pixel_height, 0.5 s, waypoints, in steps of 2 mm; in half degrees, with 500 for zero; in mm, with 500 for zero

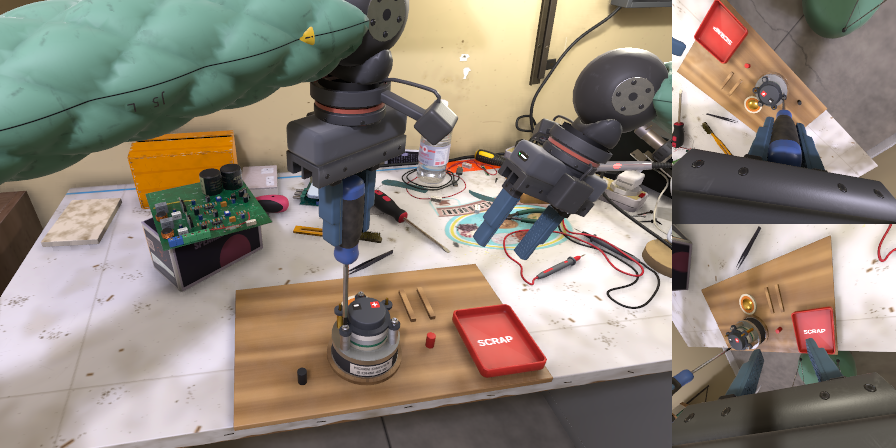R 217 339 465, -42 91 -7, 89 42 16, 60. L 13 264 391, 0 100 0, -75 0 -66, 29. Camera 1261, 0 56 83, 100 -1 0

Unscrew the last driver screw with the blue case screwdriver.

R504241461 L347229495500590500471
